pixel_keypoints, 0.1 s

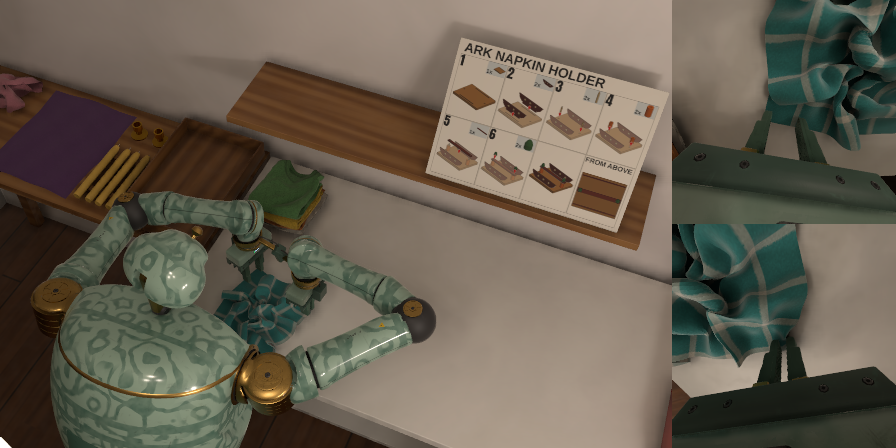R -68 200 1931, -1 62 78, 50 -67 54, 9. L -204 117 1981, 1 64 77, -64 60 -48, 34. Base. Camera 1648, 1 -62 -78

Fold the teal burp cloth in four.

R470582503469629503474619501 L413525499409581499424560499
